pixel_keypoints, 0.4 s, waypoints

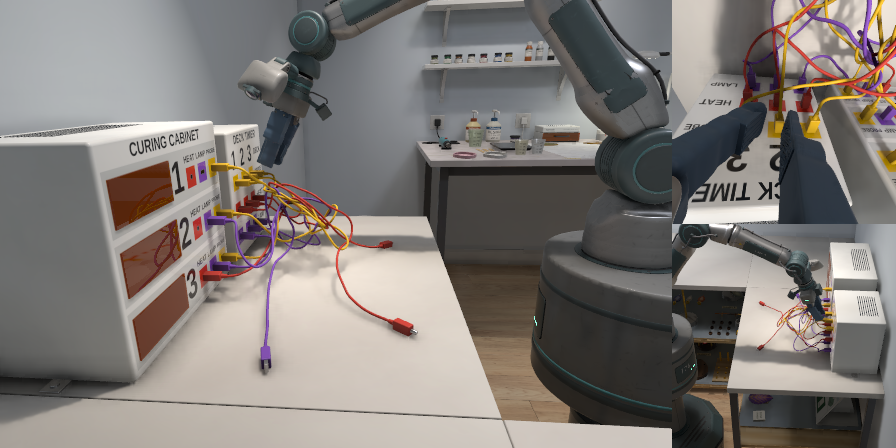R -138 -129 850, -38 90 22, -25 13 -96, 21. Base. Camera 314, -3 -95 -30

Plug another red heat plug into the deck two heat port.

R473329476463414496449414506 B500500500
